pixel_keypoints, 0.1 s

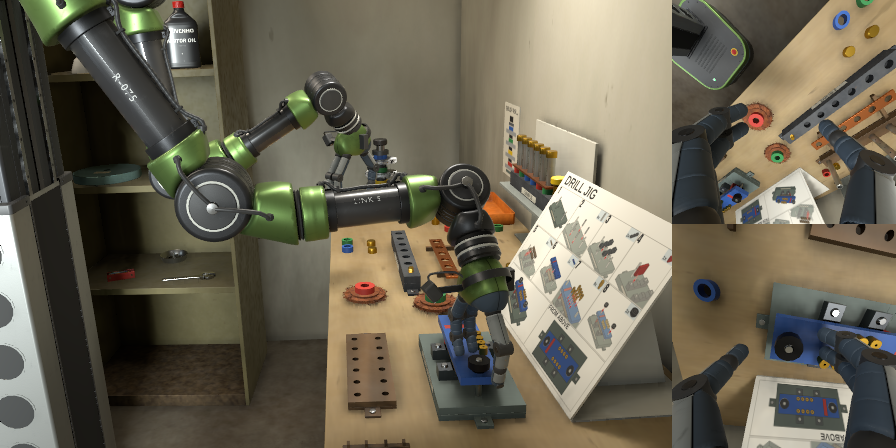R 207 193 884, 5 96 29, -26 -27 93, 77, tips 0 -49 145, 12 45 147, -12 47 146. L 42 -69 1373, 5 96 29, 75 -22 63, 78, tips 0 48 146, 12 -47 147, -12 -47 147. Base. Camera 531, -4 -96 -29

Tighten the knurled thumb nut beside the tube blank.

R640546490660690487620643493t500499500i500513499m500501500 L516372500534446502500458499t500500500m500500500 B500500500
